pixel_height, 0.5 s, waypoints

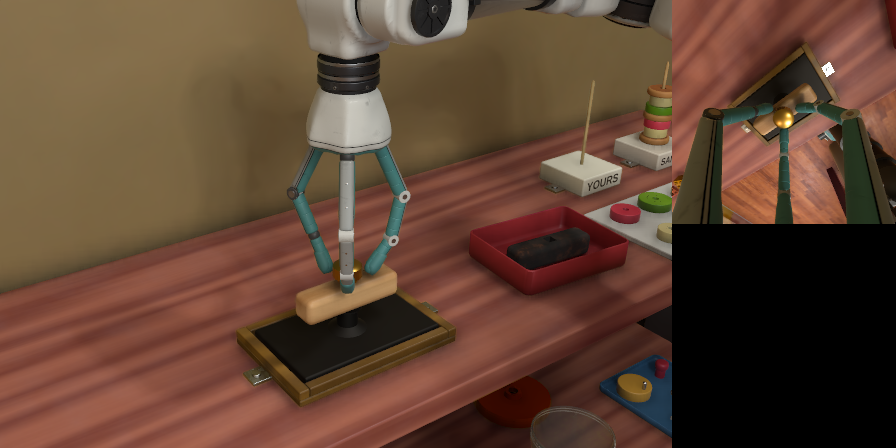R 11 434 753, 0 100 0, 84 0 -54, 40, tips 0 -26 199, 23 14 199, -23 13 199. Camera 526, 0 45 89, 100 0 0

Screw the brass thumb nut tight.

R348268092500397500491t500506500i497498500m504498500
